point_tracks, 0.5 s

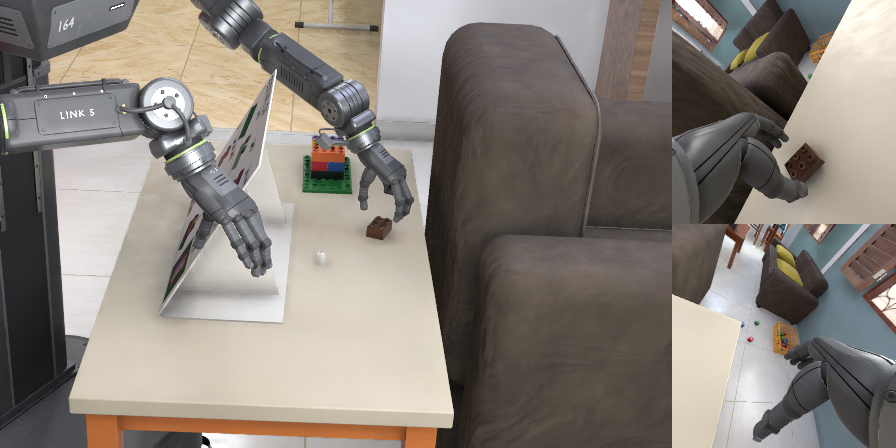R -132 36 1418, -5 89 45, 88 26 -40, 81, tips 13 -10 103, 18 89 104, 3 90 105, -11 90 102, -24 88 86. L 81 -25 1998, -6 89 45, -87 -27 42, 56, tips 13 -5 105, 20 -73 106, 5 -73 106, -8 -34 56, -18 -33 50. Base. Camera 923, 5 -89 -45
0: (231.8, 164.9, 1.364)
1: (197.7, 240.8, 1.438)
2: (264.5, 262.2, 1.398)
3: (0.013, -0.010, 0.103)
4: (0.018, 0.089, 0.104)
5: (0.003, 0.090, 0.105)
6: (-0.011, 0.090, 0.102)
7: (-0.024, 0.088, 0.086)
10: (386.0, 146.9, 1.943)
11: (362.0, 203.1, 2.014)
12: (399.6, 214.5, 1.982)
13: (0.013, -0.005, 0.105)
14: (0.020, -0.073, 0.106)
15: (0.005, -0.073, 0.106)
16: (-0.008, -0.034, 0.056)
17: (-0.018, -0.033, 0.050)
base: (0.000, 0.000, 0.000)

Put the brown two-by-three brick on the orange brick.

0: (231.8, 164.9, 1.364)
1: (197.7, 241.0, 1.438)
2: (264.6, 262.3, 1.398)
10: (385.9, 147.4, 1.946)
11: (361.0, 204.5, 2.013)
12: (400.7, 213.8, 1.989)
16: (-0.009, -0.034, 0.055)
17: (-0.017, -0.032, 0.050)
